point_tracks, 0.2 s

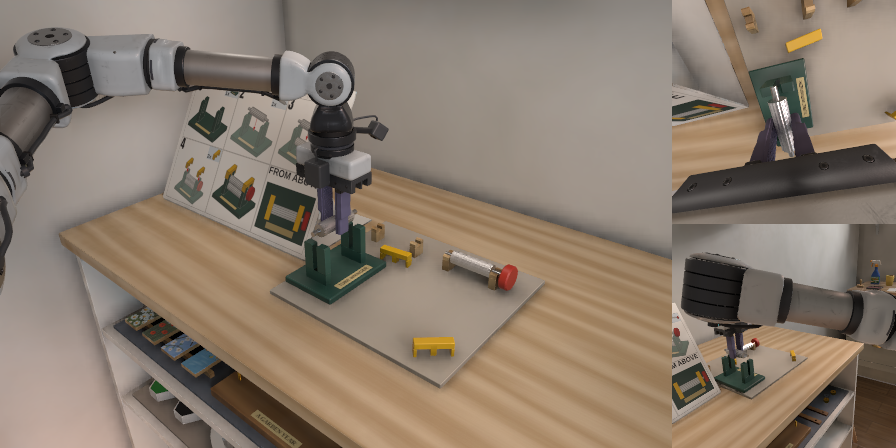R -2 -2 879, 2 88 47, 75 30 -59, 21. Base. Camera 520, -3 -88 -47
0: (331.6, 149.2, 0.822)
1: (323.9, 217.8, 0.891)
2: (343.2, 225.6, 0.867)
base: (0.000, 0.000, 0.000)

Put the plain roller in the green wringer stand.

0: (331.6, 153.8, 0.825)
1: (328.9, 223.6, 0.888)
2: (338.3, 227.5, 0.876)
